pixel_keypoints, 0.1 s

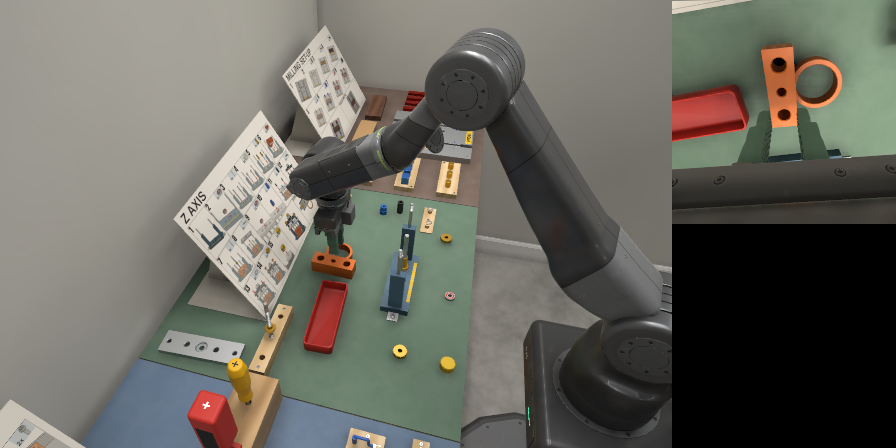R 1 45 1025, 8 75 66, 32 -65 70, 25. Base. Camera 811, -2 -74 -67

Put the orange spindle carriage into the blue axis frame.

R494475509492545510500525509 B500500500
